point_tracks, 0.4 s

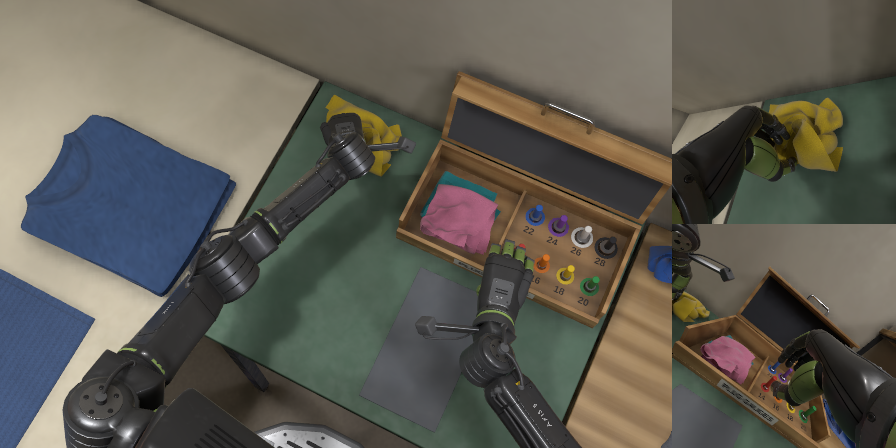R 269 75 1420, 17 -12 98, 23 -96 -16, 31, tips 15 24 124, 21 70 125, 4 70 125, -13 70 122, -27 73 110. L 31 -148 1655, 3 34 94, 14 93 -34, 29, tips 15 -25 124, 21 -69 125, 4 -68 125, -12 -70 122, -28 -71 109. Base. Camera 2371, -4 -35 -94
0: (494.4, 280.6, 1.303)
1: (489.6, 281.2, 1.424)
2: (497.6, 252.7, 1.416)
3: (0.015, 0.024, 0.124)
4: (0.021, 0.070, 0.125)
5: (0.004, 0.070, 0.125)
6: (-0.013, 0.070, 0.122)
7: (-0.027, 0.073, 0.110)
10: (350.2, 120.3, 1.542)
11: (352.7, 159.3, 1.647)
12: (349.0, 137.2, 1.663)
13: (0.015, -0.025, 0.124)
14: (0.021, -0.069, 0.125)
15: (0.004, -0.068, 0.125)
16: (-0.012, -0.070, 0.122)
17: (-0.028, -0.071, 0.109)
base: (0.000, 0.000, 0.000)

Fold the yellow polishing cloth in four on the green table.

0: (494.4, 280.5, 1.303)
1: (489.7, 281.3, 1.424)
2: (497.7, 252.6, 1.416)
10: (350.5, 121.0, 1.550)
11: (352.9, 160.1, 1.653)
12: (349.2, 138.2, 1.670)
14: (0.021, -0.068, 0.126)
15: (0.004, -0.069, 0.125)
